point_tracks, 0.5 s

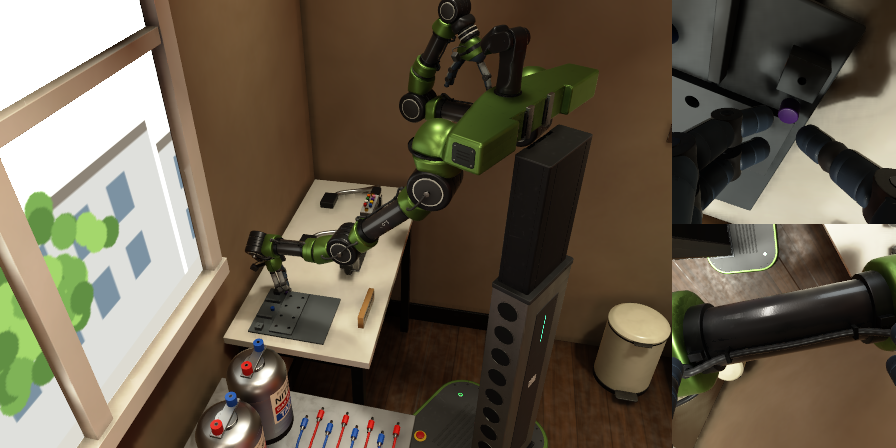R 408 -420 1789, 5 82 57, -71 -37 60, 126, tips 0 -75 146, 12 74 147, -12 74 147. L -178 222 2079, 35 84 42, 2 -45 89, 15, tips 0 17 146, 12 -15 146, -12 -16 147. Base. Camera 2261, -5 -82 -58
0: (471.2, 47.3, 1.720)
1: (488.7, 91.8, 1.745)
2: (448.4, 80.6, 1.833)
3: (0.000, -0.075, 0.146)
4: (0.012, 0.074, 0.147)
5: (-0.012, 0.074, 0.147)
10: (271.7, 258.0, 2.028)
11: (285.4, 282.8, 2.094)
12: (284.5, 288.2, 2.063)
13: (0.000, 0.017, 0.146)
14: (0.012, -0.015, 0.146)
15: (-0.012, -0.016, 0.147)
base: (0.000, 0.000, 0.000)

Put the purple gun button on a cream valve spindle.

0: (471.2, 47.3, 1.720)
1: (488.6, 91.8, 1.745)
2: (448.4, 80.6, 1.833)
10: (272.1, 261.0, 2.036)
11: (285.8, 285.6, 2.102)
12: (284.8, 290.9, 2.071)
14: (0.012, -0.015, 0.147)
